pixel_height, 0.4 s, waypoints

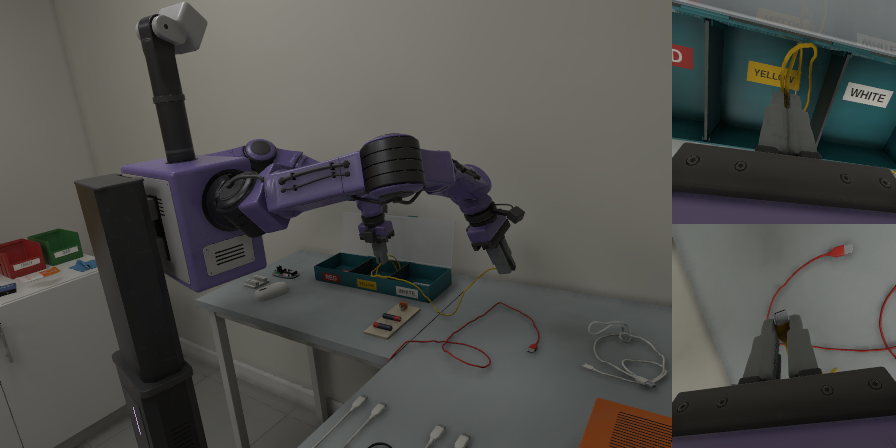R 338 411 986, 37 93 3, -64 28 -71, 14. L 84 494 1342, 11 99 12, 80 -1 -60, 4. Base. Camera 573, -3 26 96, 99 12 0

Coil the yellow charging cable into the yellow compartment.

R503268150500500500487 L371270032498501502496 B500500500
